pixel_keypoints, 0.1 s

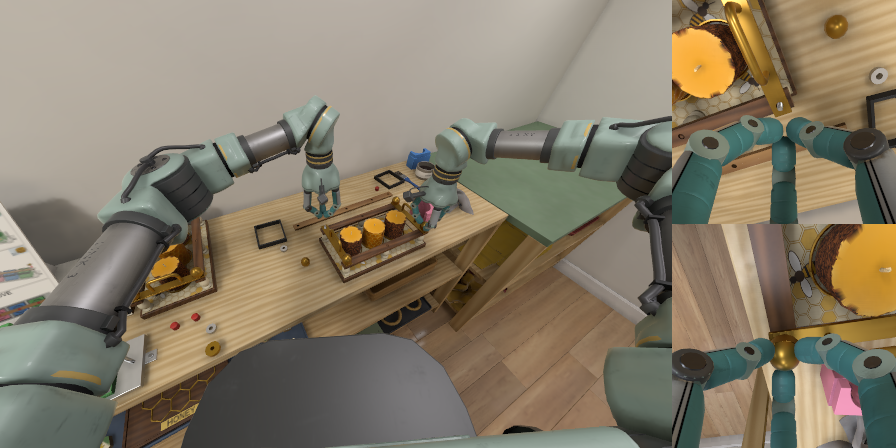R 258 -4 640, 0 71 71, 21 -69 69, 17, tips 0 -16 146, 15 9 146, -14 7 146. L -36 -33 610, 1 70 71, -81 42 -41, 4, tips 0 11 146, 8 -5 146, -8 -5 146. Base. Head -4 45. Camera 552, 0 -70 -71

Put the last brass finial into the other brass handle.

R603445501589501509588493493t501508496i488492493m508497497 L471449471465509466484497485t500514501i513493501m486492501 B500500500
